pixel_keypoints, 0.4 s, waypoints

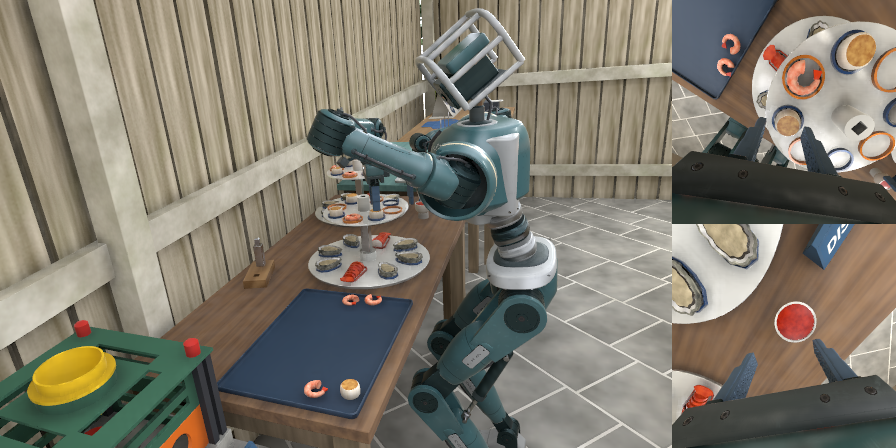R 315 -93 1822, 9 94 34, 92 -21 34, 78. L 111 -59 1403, 10 93 35, -5 -34 94, 49. Base. Camera 1446, -10 -93 -35

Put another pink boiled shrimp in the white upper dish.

R583413499573465499595457500 L527419443528477450531491439 B500500500
